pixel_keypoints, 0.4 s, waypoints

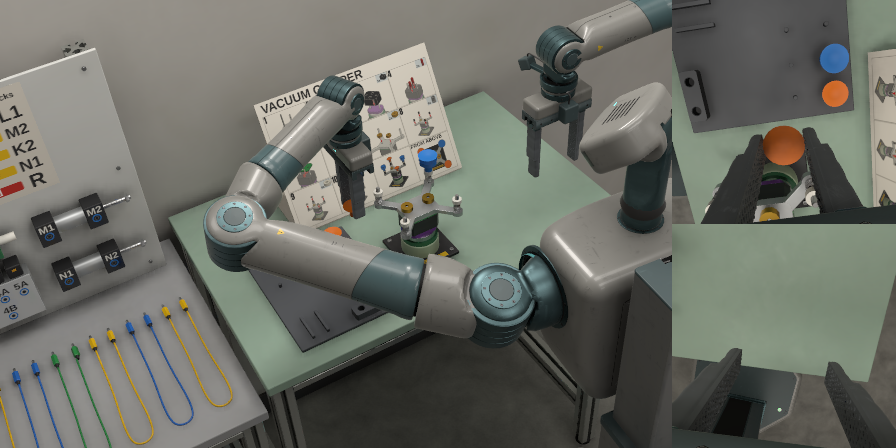R 437 -126 1829, 11 74 67, 89 -37 27, 84. L 34 -38 1819, 10 73 67, -46 -57 68, 38. Base. Camera 1355, -11 -74 -67

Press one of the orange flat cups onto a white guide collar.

R718332500 L590372469590441463596449477 B500500500
